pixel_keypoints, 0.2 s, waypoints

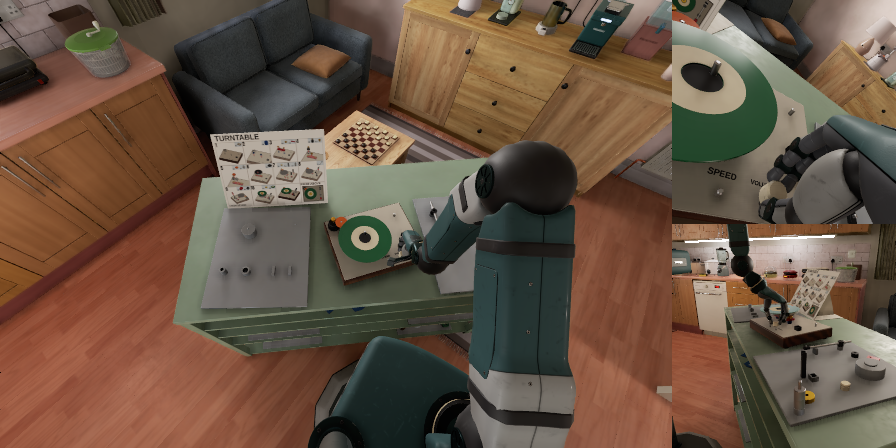R 217 94 903, -5 53 85, 12 -84 53, 16, tips 15 31 125, 24 61 125, 6 63 125. Base. Head 32 58. Camera 903, 0 -53 -85

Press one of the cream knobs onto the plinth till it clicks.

R576515500566546504566538496t501515496i498491497m500493497 E501500
